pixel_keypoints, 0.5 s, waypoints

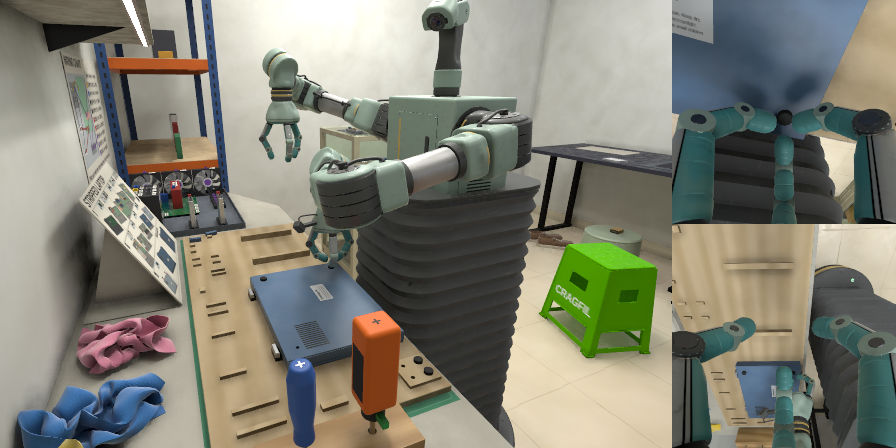R -149 -200 1132, 0 94 33, 99 4 -13, 60, tips 0 -38 146, 33 19 147, -33 19 147. L -11 96 970, 1 94 34, -92 -12 37, 17, tips 0 17 132, 14 -8 132, -14 -8 132. Base. Camera 467, 0 -94 -33

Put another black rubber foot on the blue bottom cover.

R446332501434395501462396500t500500500i500500500m500500500 L506484428497556429515559433t500503500i503498500m497498500 B500500500
